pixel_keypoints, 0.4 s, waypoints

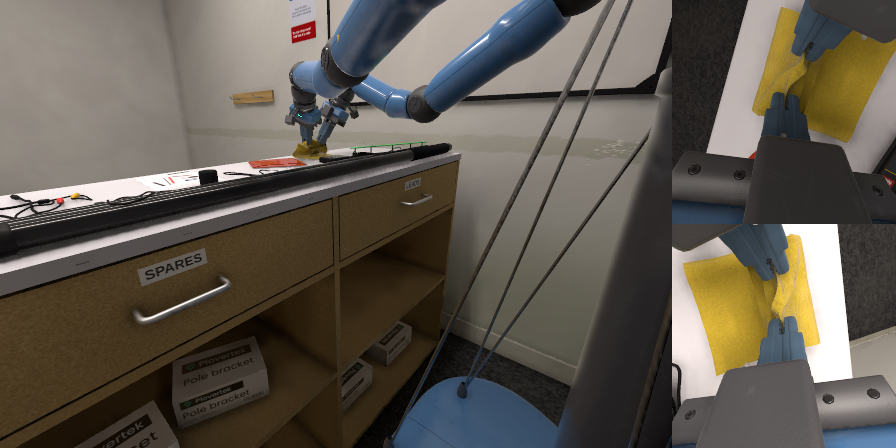R -52 -303 1097, -46 84 30, -68 -55 49, 3. L -99 -288 1048, -2 59 80, 80 50 -34, 3. Camera 1041, -2 -94 -34

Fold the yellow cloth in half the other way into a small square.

R500327504488376498486375494 L465331494474377497471376494
